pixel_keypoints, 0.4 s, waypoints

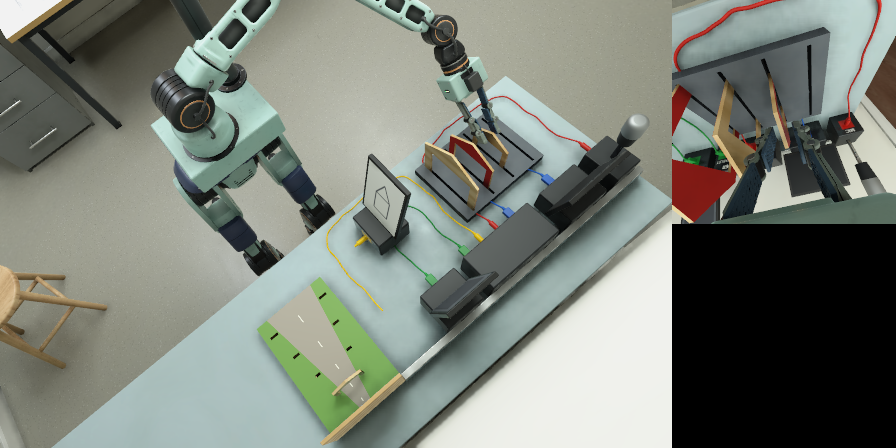R 380 -235 1182, 53 72 45, 77 -63 10, 31. Base. Camera 1185, -18 -36 -92

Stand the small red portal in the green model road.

R631307509642375509657357509 B500500500
